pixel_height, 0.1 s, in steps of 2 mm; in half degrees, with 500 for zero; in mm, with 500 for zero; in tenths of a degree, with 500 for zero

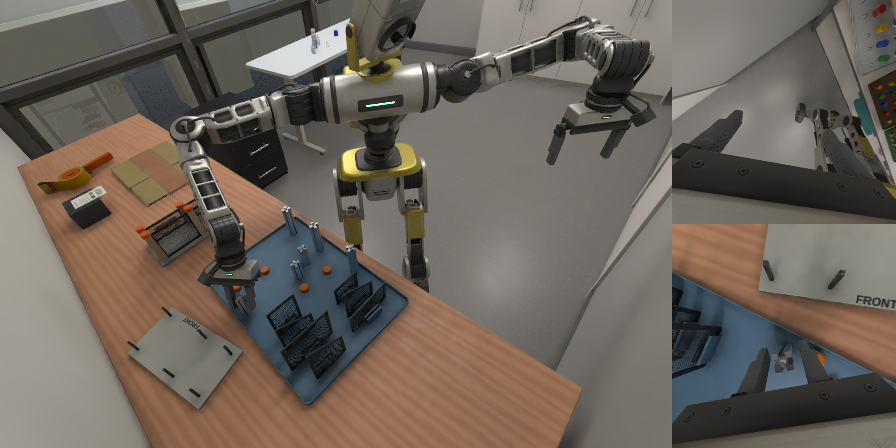R -332 682 433, -5 94 -34, -99 0 14, 40. L 501 482 634, 0 100 0, -100 0 -3, 110. Base. Camera 1551, -9 70 71, 99 13 0

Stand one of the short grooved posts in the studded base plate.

R242303433500500500500 L578154534 B500500500
